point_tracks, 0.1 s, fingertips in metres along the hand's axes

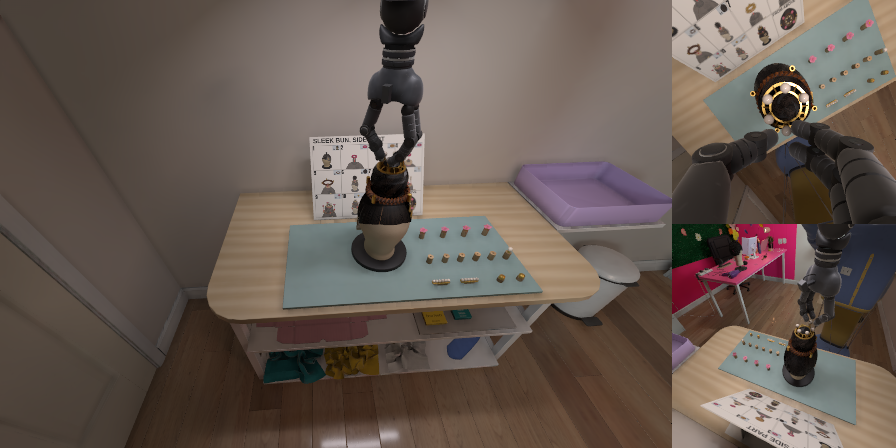R 120 -164 615, 2 76 65, 86 32 -40, 14, tips 0 -19 177, 15 18 178, -15 17 178. Base. Camera 658, 0 -75 -66
0: (392.9, 96.9, 0.538)
1: (380.0, 150.7, 0.622)
2: (393.7, 153.8, 0.608)
3 thumb: (0.000, -0.019, 0.177)
4 index: (0.015, 0.018, 0.178)
5 middle: (-0.015, 0.017, 0.178)
base: (0.000, 0.000, 0.000)

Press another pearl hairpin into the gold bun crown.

0: (392.8, 97.1, 0.538)
1: (380.3, 150.9, 0.622)
2: (393.4, 153.8, 0.609)
3 thumb: (0.000, -0.017, 0.177)
4 index: (0.015, 0.016, 0.178)
5 middle: (-0.015, 0.016, 0.178)
